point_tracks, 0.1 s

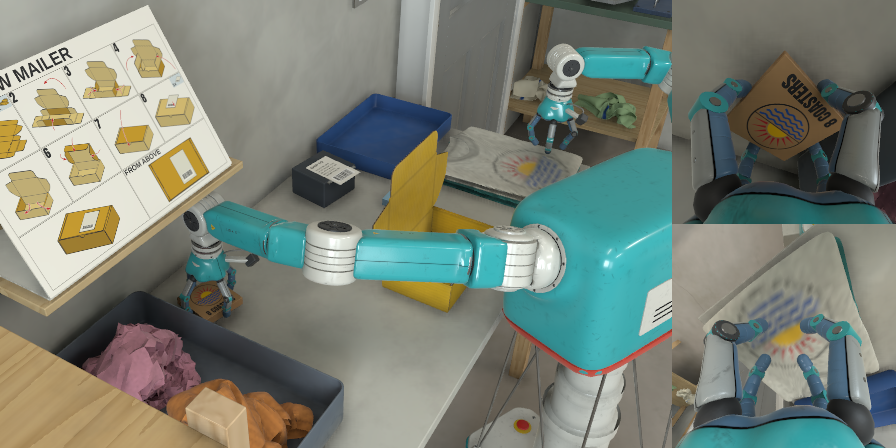R 529 -201 1866, -1 81 58, -95 -19 25, 50, tips 0 -32 123, 32 0 123, 0 32 123, -32 0 123. L -258 152 1532, -7 80 59, 73 45 -52, 89, tips 0 53 123, 52 0 123, 0 -50 123, -50 0 123. Base. Camera 1868, 1 -81 -59
0: (557.1, 97.9, 1.796)
1: (562.9, 144.2, 1.858)
2: (534.0, 139.6, 1.875)
3: (0.000, -0.032, 0.123)
4: (0.032, 0.000, 0.123)
5: (0.000, 0.032, 0.123)
6: (-0.032, 0.000, 0.123)
10: (206.3, 251.7, 1.461)
11: (225.7, 311.4, 1.503)
12: (191.4, 284.7, 1.560)
13: (0.000, 0.053, 0.123)
14: (0.052, 0.000, 0.123)
15: (0.000, -0.050, 0.123)
16: (-0.050, 0.000, 0.123)
base: (0.000, 0.000, 0.000)

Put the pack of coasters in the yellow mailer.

0: (557.3, 97.9, 1.796)
1: (563.0, 144.2, 1.857)
2: (534.1, 139.6, 1.874)
3: (0.000, -0.031, 0.123)
10: (225.3, 256.0, 1.441)
11: (242.0, 314.3, 1.488)
12: (211.5, 290.9, 1.537)
13: (0.000, 0.040, 0.123)
14: (0.028, 0.000, 0.121)
15: (0.000, -0.029, 0.121)
16: (-0.029, 0.000, 0.121)
